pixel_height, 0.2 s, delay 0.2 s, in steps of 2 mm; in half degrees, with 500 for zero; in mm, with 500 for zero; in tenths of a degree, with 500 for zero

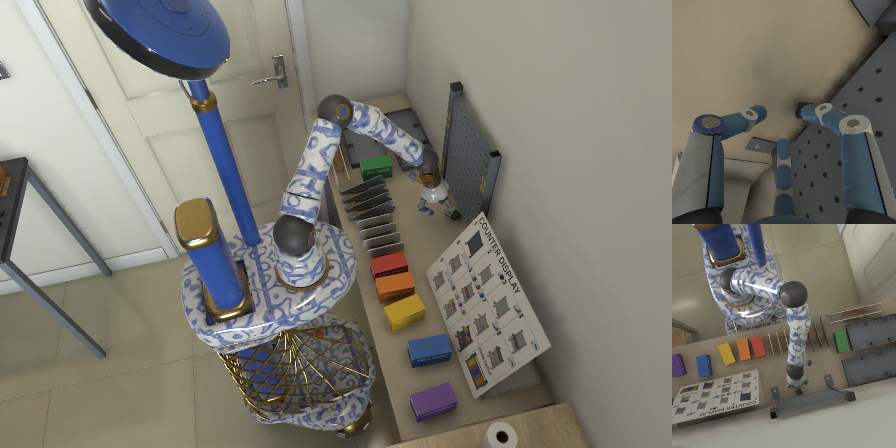R 242 1339 1088, 24 97 6, 94 -25 23, 46, tips 0 -31 146, 27 15 146, -27 15 146. Base. Camera 2217, -6 79 61, 100 8 0

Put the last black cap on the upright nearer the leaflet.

R443210429500500500501t500500500i500500500m500500500 B500500500
